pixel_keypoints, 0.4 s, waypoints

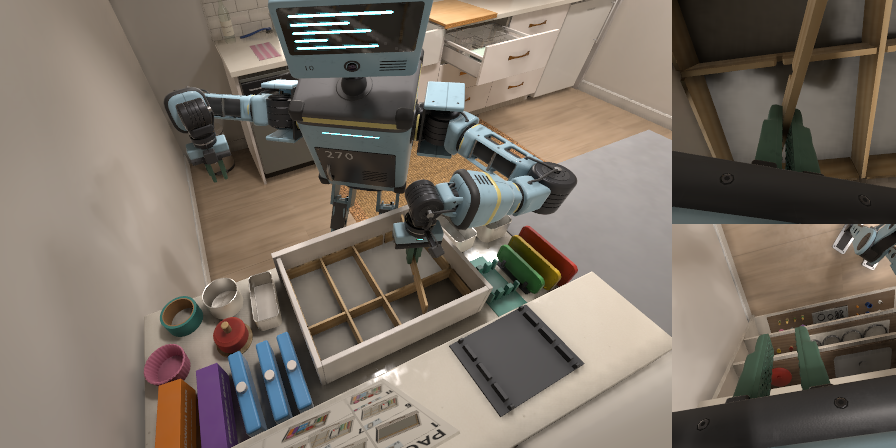R -364 -149 998, 6 68 73, 92 -33 23, 22. L 202 91 845, 6 68 73, -100 8 0, 5. Base. Camera 802, -6 -68 -73

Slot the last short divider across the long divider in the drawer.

R370378500 L580510513571554511577553511 B500500500
